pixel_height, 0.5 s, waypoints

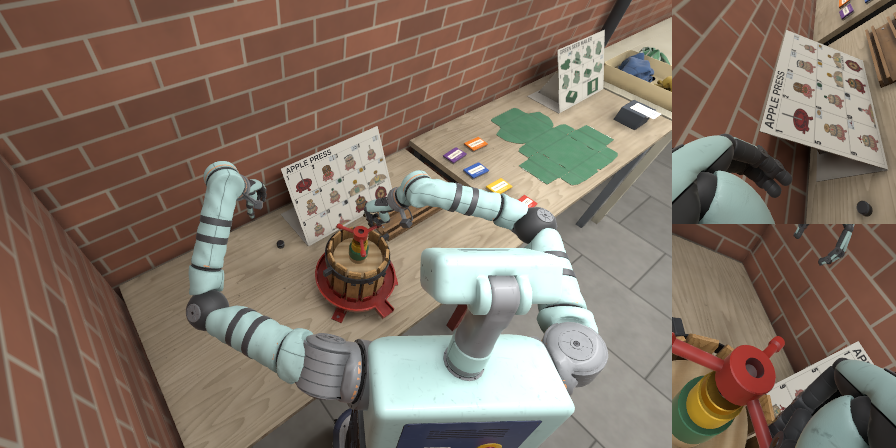R 131 820 693, -1 100 0, -91 -1 41, 0, tips 18 37 68, 14 43 105, 5 37 63. L -194 760 700, 0 100 0, -27 0 -96, 53, tips 13 -6 105, 18 -72 105, 3 -72 105. Base. Camera 1092, 2 76 65, 100 -3 0

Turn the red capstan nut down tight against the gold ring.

R366246272499500499500t501501501i500498499m500500500 L256205332500500500501t500500500i500500500m500500500 B500501499
